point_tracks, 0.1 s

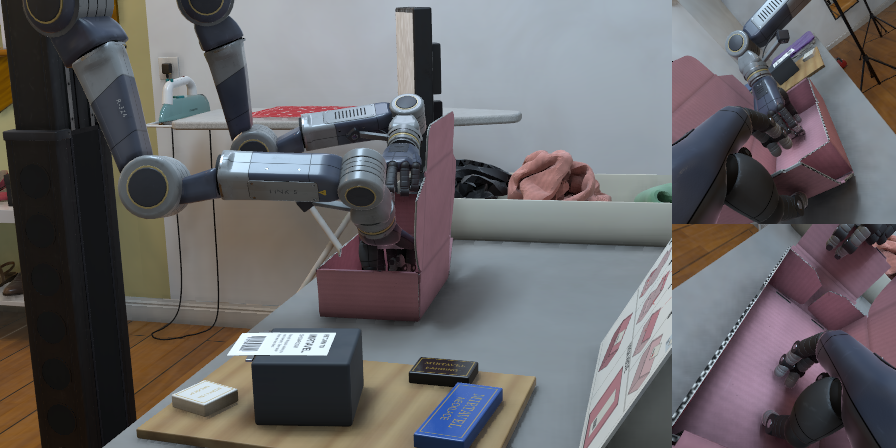R 71 111 1541, 5 97 22, 33 -23 92, 35, tips 16 21 124, 24 73 125, 6 68 124, -10 41 63, -21 40 57. L 94 -19 1723, -3 99 -16, 20 16 97, 48, tips 15 -15 124, 24 -78 125, 6 -78 125, -10 -41 66, -22 -39 59. Base. Camera 1225, -4 -97 -22
0: (376.7, 219.2, 1.514)
1: (374.7, 298.4, 1.516)
2: (384.6, 288.2, 1.566)
3: (0.016, 0.021, 0.124)
4: (0.024, 0.073, 0.125)
5: (0.006, 0.068, 0.124)
6: (-0.010, 0.041, 0.063)
7: (-0.021, 0.040, 0.057)
10: (389.6, 145.9, 1.742)
11: (390.7, 215.3, 1.756)
12: (385.1, 208.7, 1.690)
13: (0.015, -0.015, 0.124)
14: (0.024, -0.078, 0.125)
15: (0.006, -0.078, 0.125)
16: (-0.010, -0.041, 0.066)
17: (-0.022, -0.039, 0.059)
base: (0.000, 0.000, 0.000)

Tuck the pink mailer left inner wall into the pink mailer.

0: (376.0, 226.7, 1.517)
1: (375.3, 304.1, 1.526)
2: (382.2, 296.8, 1.561)
3: (0.015, 0.028, 0.124)
4: (0.024, 0.070, 0.125)
5: (0.006, 0.070, 0.125)
6: (-0.010, 0.041, 0.061)
7: (-0.021, 0.041, 0.056)
10: (386.4, 148.9, 1.719)
11: (387.4, 219.5, 1.729)
12: (381.5, 211.7, 1.664)
14: (0.024, -0.079, 0.125)
17: (-0.021, -0.040, 0.059)
